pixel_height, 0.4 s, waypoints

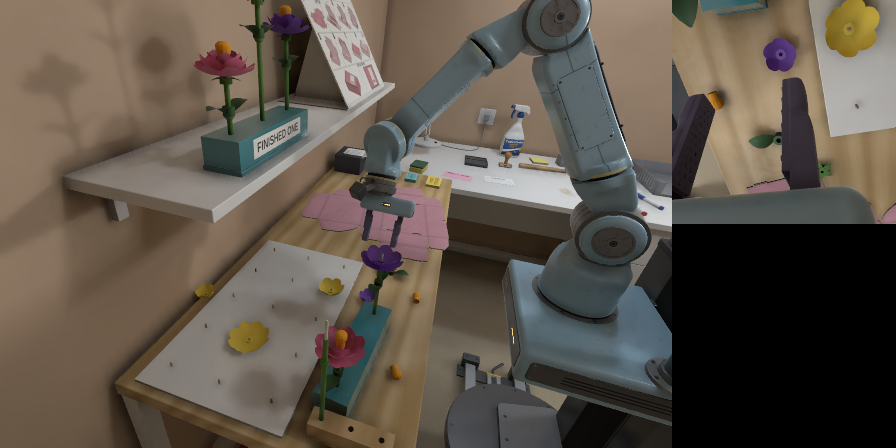R 89 379 623, -15 90 -40, -94 0 35, 46. Base. Camera 535, 3 50 87, 100 -6 0

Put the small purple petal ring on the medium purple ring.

R358277045480464503500
